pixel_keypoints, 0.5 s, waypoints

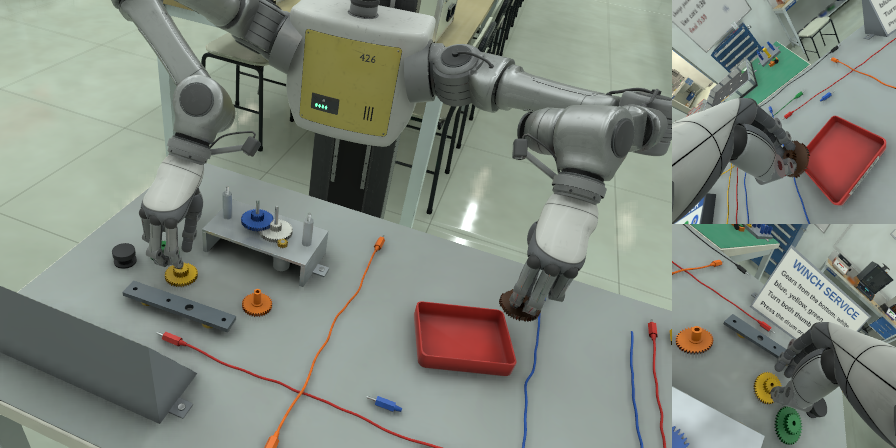R -246 44 876, -11 79 61, -36 54 -76, 22, tips 15 31 134, 26 70 135, 6 70 135, -11 44 71. L 262 99 770, -11 78 61, 36 -54 76, 9, tips 16 -37 134, 26 -63 136, 7 -61 135, -11 -46 63. Camera 648, 11 -79 -61

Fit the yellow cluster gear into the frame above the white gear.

R340465516t500500500i500500500r500500499 L717504500688598495686612504t503494498i499505498m500502499r500500500
